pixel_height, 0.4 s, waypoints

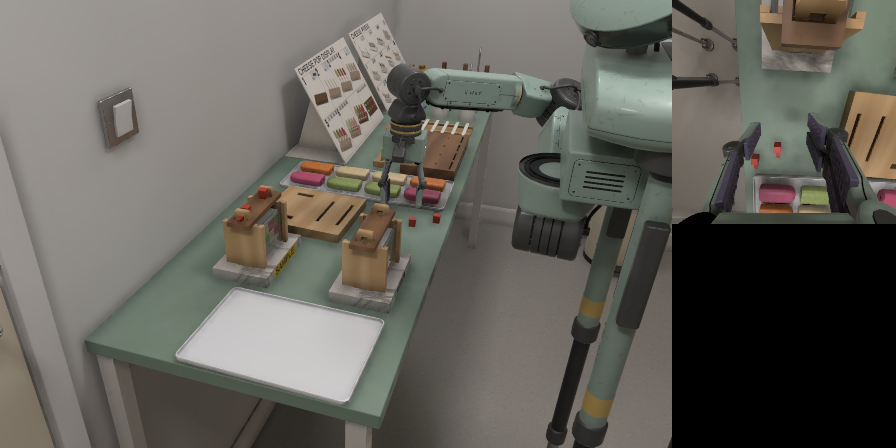R 141 578 1146, 0 100 0, -96 0 27, 58. Base. Camera 694, 0 49 87, 100 0 0

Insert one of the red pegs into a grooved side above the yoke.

R412206050501496500500 B500500500
